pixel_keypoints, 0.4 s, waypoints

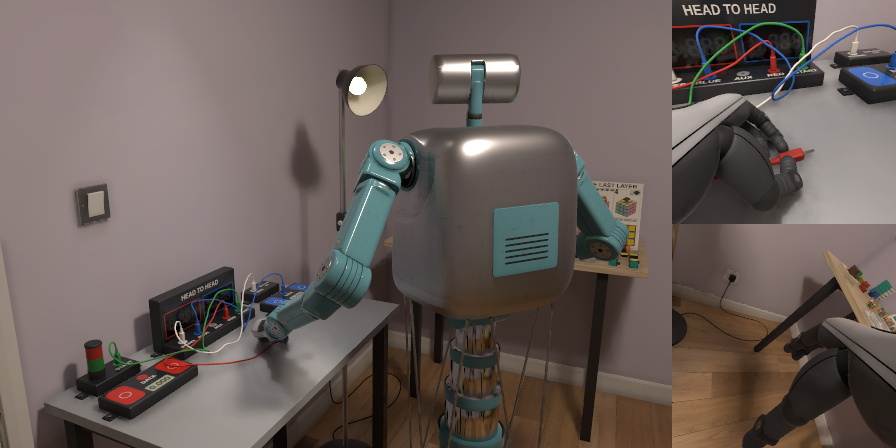R 547 236 1848, 1 97 23, -39 -21 90, 96, tips 15 -12 123, 21 106 124, 4 106 125. L -164 322 1474, 25 60 76, 92 8 -37, 0, tips 18 -35 106, 19 -57 108, 6 -43 65. Base. Camera 657, -1 -97 -23

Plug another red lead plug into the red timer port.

R659551500t500500500 L422625495441663490432660493t503477484i505523482m500499498 B500501500
